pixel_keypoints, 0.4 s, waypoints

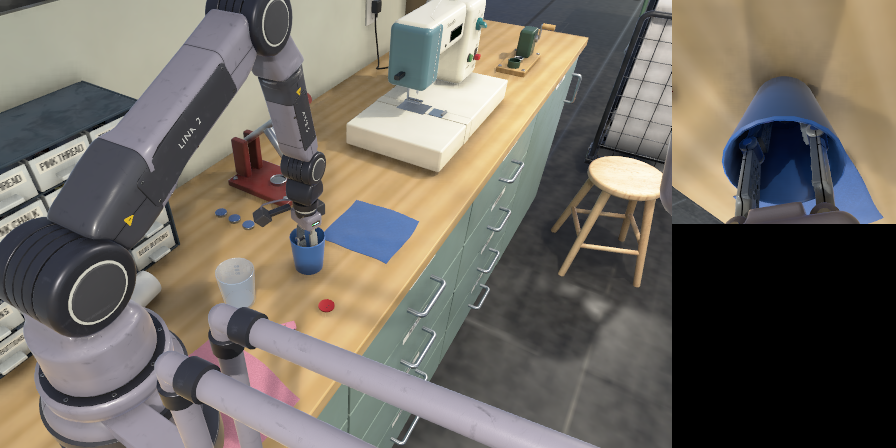R -55 56 962, 0 78 63, -67 -47 58, 24. Camera 684, 0 -78 -63

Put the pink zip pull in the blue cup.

R468422451479514451461493459
